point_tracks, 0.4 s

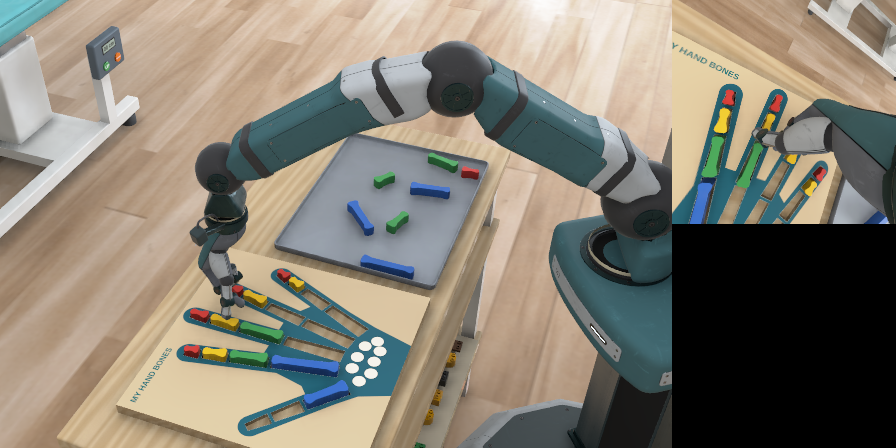R -149 121 1343, 47 86 22, -63 14 76, 0, tips 55 42 118, 21 45 120, 5 41 64. Base. Camera 1001, 0 -77 -64
0: (203.1, 234.8, 1.316)
1: (244.4, 298.9, 1.335)
2: (237.5, 299.9, 1.351)
3: (0.055, 0.042, 0.118)
4: (0.021, 0.045, 0.120)
5: (0.005, 0.041, 0.064)
base: (0.000, 0.000, 0.000)

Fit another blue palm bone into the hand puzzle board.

0: (290.1, 196.5, 1.392)
1: (300.3, 269.1, 1.389)
2: (298.8, 268.0, 1.409)
4: (0.020, 0.046, 0.120)
5: (0.005, 0.040, 0.065)
